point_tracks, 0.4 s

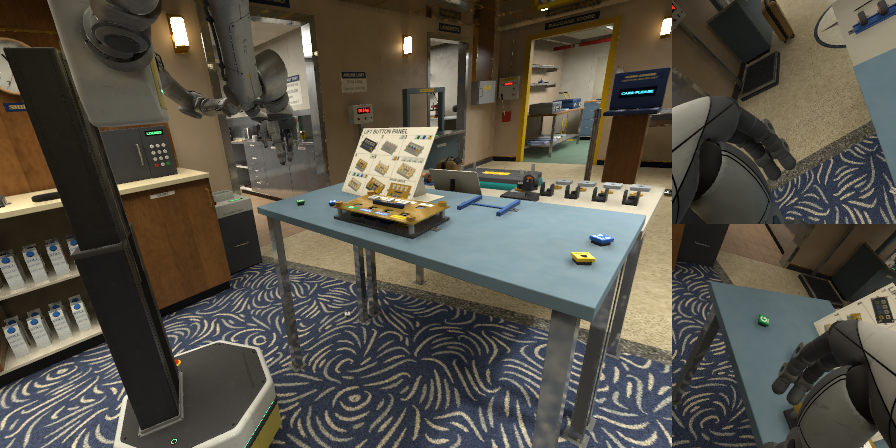R -144 -184 892, 9 94 33, 8 -33 94, 43, tips 14 21 134, 26 81 135, 7 81 135, -11 44 71. L -290 -358 1430, 9 94 33, -45 33 -83, 45, tips 14 -20 134, 26 -81 136, 7 -81 135, -11 -44 71. Base. Camera 1196, -9 -94 -33
0: (276.4, 111.2, 0.853)
1: (280.3, 158.4, 0.863)
2: (285.6, 155.2, 0.922)
3: (0.014, 0.021, 0.134)
4: (0.026, 0.081, 0.135)
5: (0.007, 0.081, 0.135)
6: (-0.011, 0.044, 0.071)
10: (265.6, 114.2, 1.391)
11: (265.4, 143.5, 1.403)
12: (274.4, 141.7, 1.457)
13: (0.014, -0.020, 0.134)
14: (0.026, -0.081, 0.136)
15: (0.007, -0.081, 0.135)
16: (-0.011, -0.044, 0.071)
base: (0.000, 0.000, 0.000)

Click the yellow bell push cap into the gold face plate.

0: (276.1, 111.1, 0.853)
1: (280.0, 158.3, 0.862)
2: (285.3, 155.1, 0.922)
6: (-0.010, 0.044, 0.071)
10: (265.5, 114.2, 1.390)
11: (265.2, 143.4, 1.403)
12: (274.3, 141.6, 1.457)
13: (0.013, -0.020, 0.134)
base: (-0.029, 0.058, -0.036)
